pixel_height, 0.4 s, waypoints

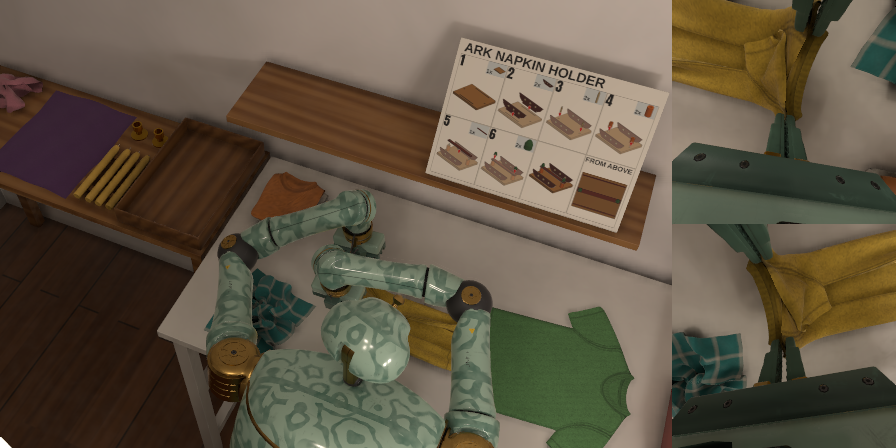R 25 1567 1005, 12 98 15, 91 -5 -40, 7. L 70 1565 1110, 10 99 -9, -91 13 39, 2. Base. Camera 1648, 0 78 62, 100 -1 0

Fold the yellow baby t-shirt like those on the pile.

R355303112503499503499 L374265114505500504499 B500500500
